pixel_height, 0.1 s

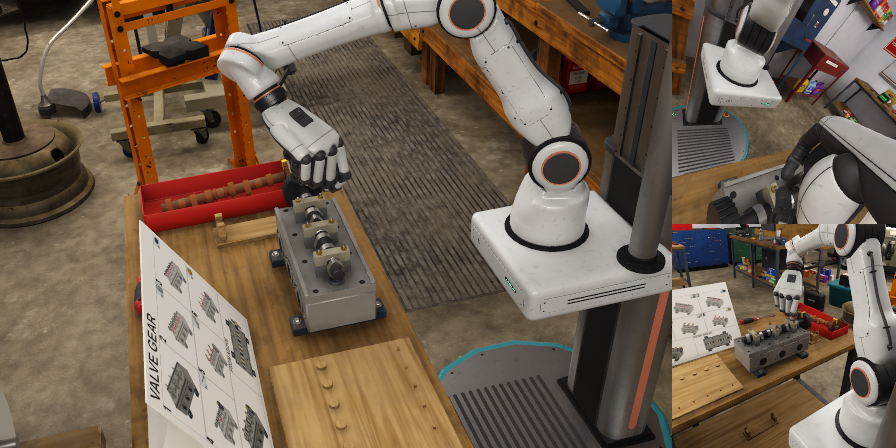R -75 787 1285, 0 100 0, 83 0 -56, 2, tips 22 50 155, 25 83 157, 9 63 92, -14 60 81, -32 58 74. Base. Camera 958, -3 56 83, 100 5 0

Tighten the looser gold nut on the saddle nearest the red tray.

R317184184500469500499t502500499i500502499m500497508r500498509l501498508 B500500500
